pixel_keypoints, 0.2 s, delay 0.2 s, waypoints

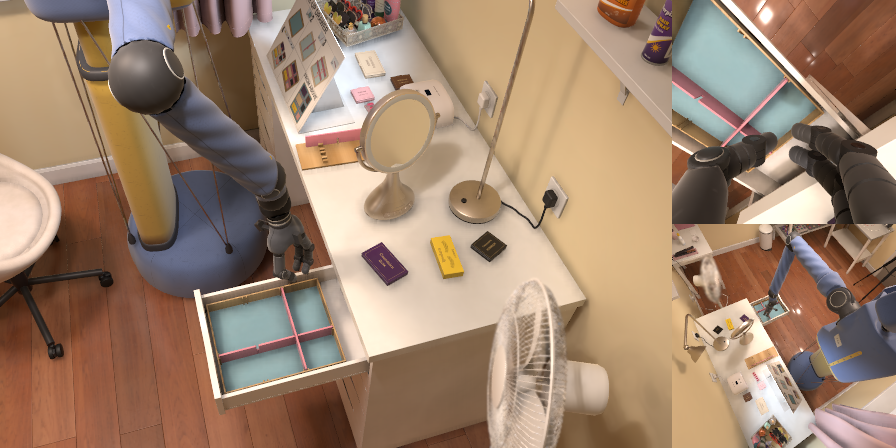R -104 123 1698, 18 73 66, 53 -63 56, 15, tips 0 -20 177, 15 18 178, -15 17 178. Base. Camera 1558, 2 -63 -77

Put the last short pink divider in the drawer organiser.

R453478516466539505469524513t500500500i500500500m500499499 B500500500
